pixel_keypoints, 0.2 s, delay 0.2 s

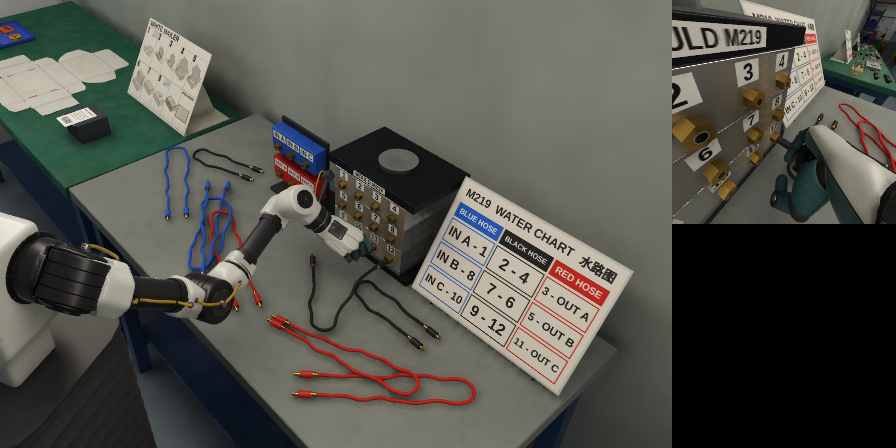R 52 62 1618, 25 45 86, 83 36 -43, 10, tips 17 29 106, 18 65 108, 7 43 74, -10 40 66, -22 40 59. Base. Camera 2010, 1 -77 -64

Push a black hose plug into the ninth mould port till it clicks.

R497503501499533500506536505t500500500i500500500m500500500r500500500l500500500 B500500500
